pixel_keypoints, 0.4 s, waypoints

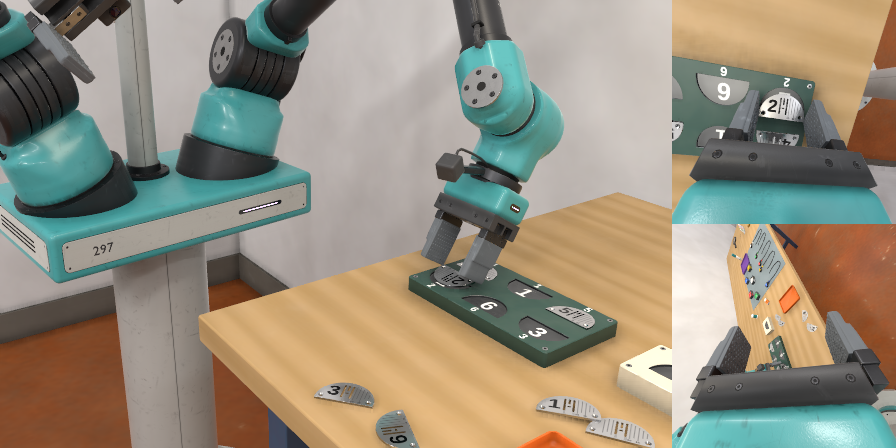R -186 -173 653, 58 67 -46, -75 66 2, 94. L 145 45 933, -43 90 4, -57 -31 76, 57. Camera 428, 1 -93 -37

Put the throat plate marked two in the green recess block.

R226115500 L654423496593543491630570500
